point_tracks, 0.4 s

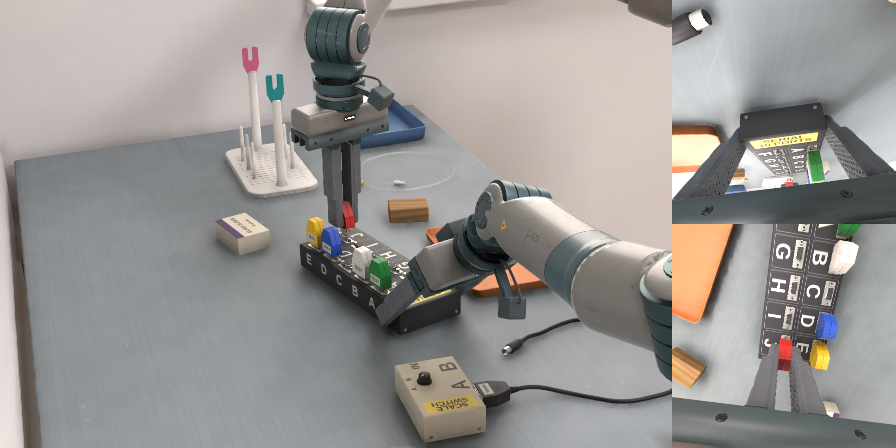R 10 -13 1576, 3 90 43, -85 25 -47, 14. L 107 100 1432, -33 42 84, -85 25 -46, 96. Camera 1505, -5 -91 -41
0: (339.6, 133.9, 1.525)
1: (352.3, 210.9, 1.584)
2: (332.0, 216.8, 1.568)
10: (459.2, 264.5, 1.330)
11: (381.4, 314.1, 1.405)
12: (455.3, 288.3, 1.458)

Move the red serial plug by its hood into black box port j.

0: (344.5, 139.0, 1.514)
1: (347.5, 213.3, 1.581)
2: (335.5, 216.9, 1.572)
10: (458.3, 269.1, 1.335)
11: (385.1, 318.8, 1.411)
12: (452.1, 294.6, 1.460)
